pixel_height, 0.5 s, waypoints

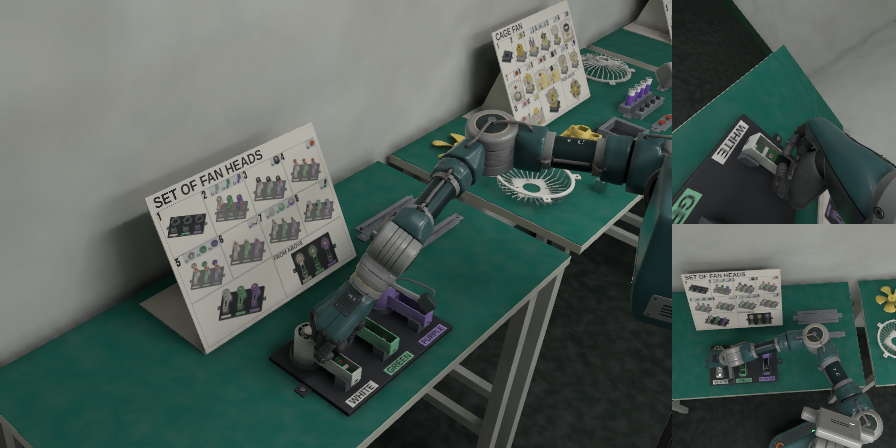R 65 985 1013, -15 98 15, -68 1 -73, 3, tips 18 33 107, 18 58 108, 7 45 65, -10 42 57, -22 41 52. Base. Camera 1035, 4 57 82, 100 -7 0

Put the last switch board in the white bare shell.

R330354051500500500513t500493500i499512500m500499505r500498503l501498502 B500500500
